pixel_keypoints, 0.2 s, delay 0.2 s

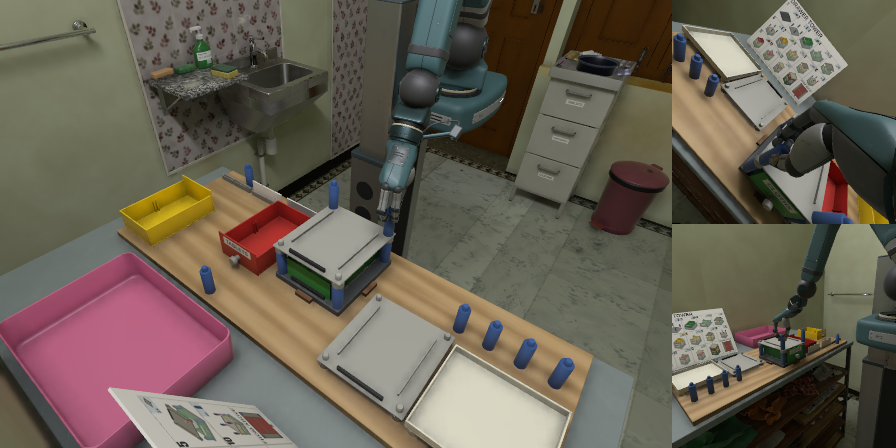R 114 -22 800, -2 78 63, -46 55 -70, 13, tips 14 32 124, 23 56 125, 5 63 124. Base. Camera 1486, 2 -78 -63

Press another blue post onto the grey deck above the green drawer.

R565389483562461494553482475t501491500i501515500m501511501 B500500500
